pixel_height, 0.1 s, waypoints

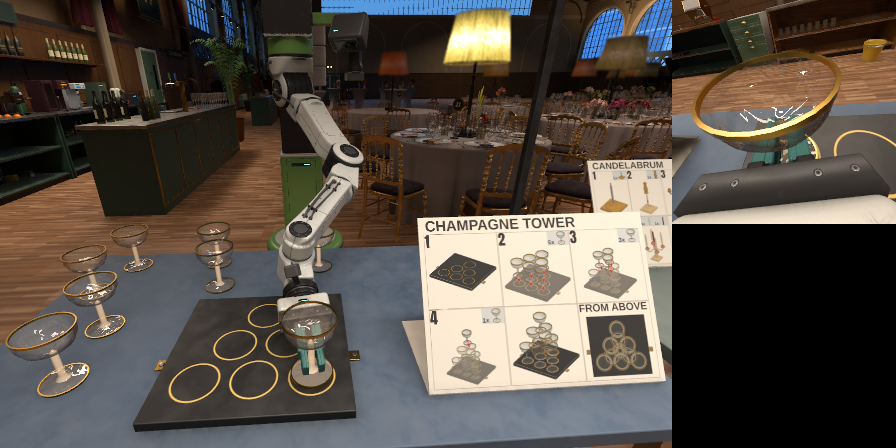R -41 426 423, 21 34 -92, -97 0 -23, 15. Base. Camera 487, 0 38 92, 100 1 0

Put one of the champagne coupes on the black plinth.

R312366053501498501517 B500501500
